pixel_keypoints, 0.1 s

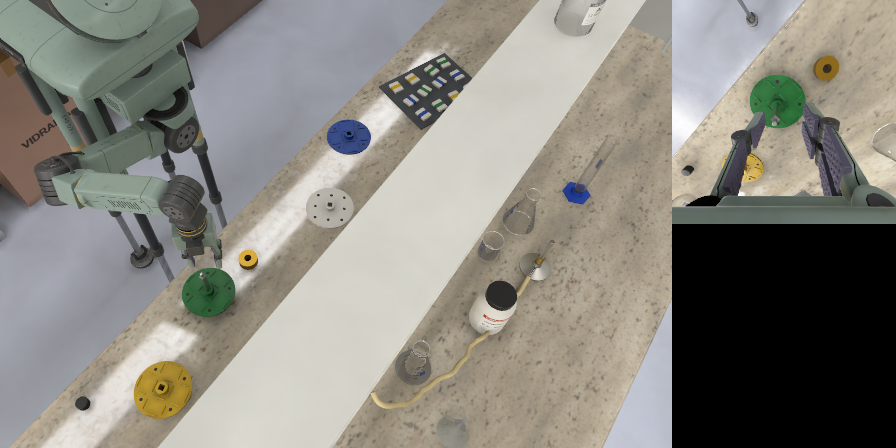R -299 79 1309, -2 52 85, 99 -13 10, 48. Base. Camera 2219, 2 -52 -86

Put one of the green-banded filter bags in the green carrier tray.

R373482516367527515396521515
